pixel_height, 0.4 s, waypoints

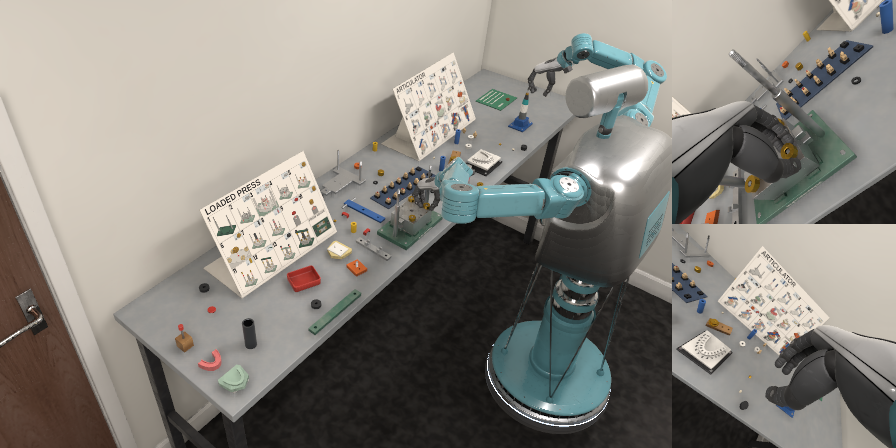R 741 1091 2046, 0 100 0, -75 0 66, 29, tips 15 25 124, 23 69 125, 7 69 125. L 305 1301 1639, 0 100 -1, 76 -1 -65, 21, tips 16 -30 124, 24 -67 126, 6 -65 125. Base. Camera 1388, 0 64 76, 100 0 0

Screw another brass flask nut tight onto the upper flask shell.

R539090297500501500499t499501500i501499500m500500500 L426204088500397500501t500502500i499501500m500500500 B500501500
